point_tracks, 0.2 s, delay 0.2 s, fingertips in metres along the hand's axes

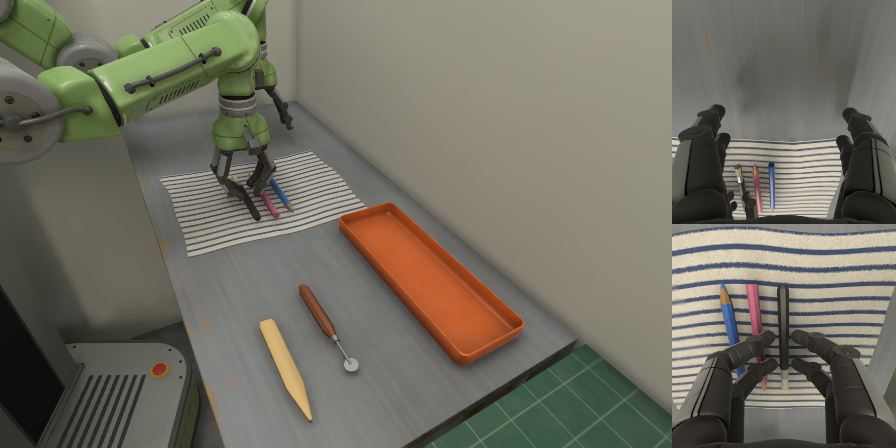R -171 -69 746, -7 79 62, -88 24 -41, 17, tips 18 -17 147, 18 16 147, -18 16 146, -18 -16 146. L -181 -224 901, -7 79 61, 89 -23 40, 126, tips 18 74 147, 18 -74 147, -18 -74 146, -18 74 146. Base. Camera 448, 7 -79 -61
0: (239.0, 126.6, 0.673)
1: (253.7, 184.2, 0.754)
2: (234.5, 188.3, 0.739)
3 thumb: (0.018, -0.017, 0.147)
4 index: (0.018, 0.016, 0.147)
5 middle: (-0.018, 0.016, 0.146)
6 ring: (-0.018, -0.016, 0.146)
10: (252.2, 70.3, 0.827)
11: (285.2, 120.5, 0.930)
12: (222.9, 128.7, 0.871)
13 thumb: (0.018, 0.074, 0.147)
14 index: (0.018, -0.074, 0.147)
15 middle: (-0.018, -0.074, 0.146)
16 ring: (-0.018, 0.074, 0.146)
base: (0.000, 0.000, 0.000)

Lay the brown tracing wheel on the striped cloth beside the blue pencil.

0: (252.9, 128.0, 0.608)
1: (271.5, 190.0, 0.692)
2: (241.7, 196.5, 0.670)
3 thumb: (0.018, -0.025, 0.147)
4 index: (0.018, 0.024, 0.147)
5 middle: (-0.018, 0.025, 0.147)
6 ring: (-0.018, -0.025, 0.147)
10: (252.1, 70.3, 0.828)
11: (285.1, 120.4, 0.930)
12: (222.8, 128.7, 0.871)
13 thumb: (0.018, 0.073, 0.147)
16 ring: (-0.018, 0.074, 0.147)
